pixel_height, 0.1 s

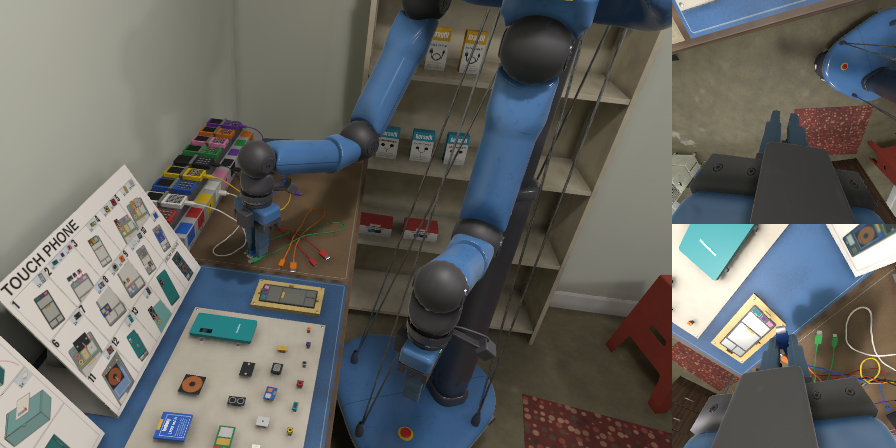R -122 683 906, 0 100 0, -77 0 63, 15. L 186 679 543, 0 100 0, 49 0 87, 13. Base. Camera 792, 4 55 83, 100 -8 0

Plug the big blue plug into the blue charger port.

R253244108500511500485 L413387112 B500500500
